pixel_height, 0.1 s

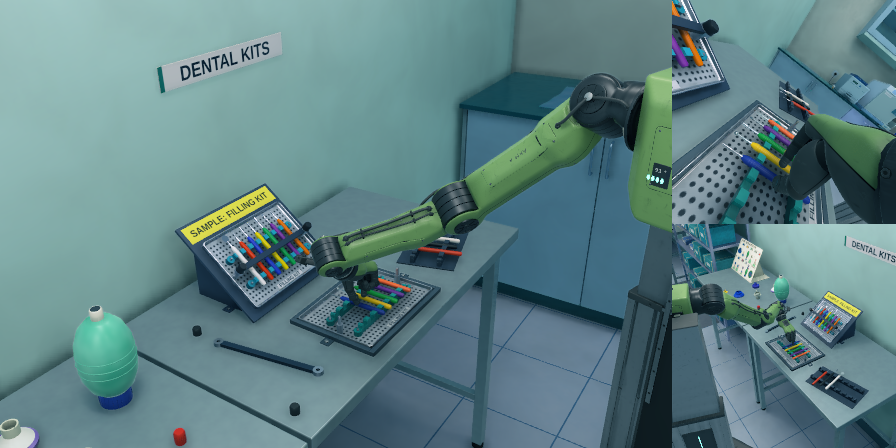R 25 869 1340, 10 99 12, 56 -16 81, 5, tips 15 32 124, 15 61 126, 6 44 72, -10 40 66. Base. Camera 917, -2 45 89, 100 4 0

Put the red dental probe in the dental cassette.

R355285075500497498499t500500500i500500500m500500501r500500500 B500500500
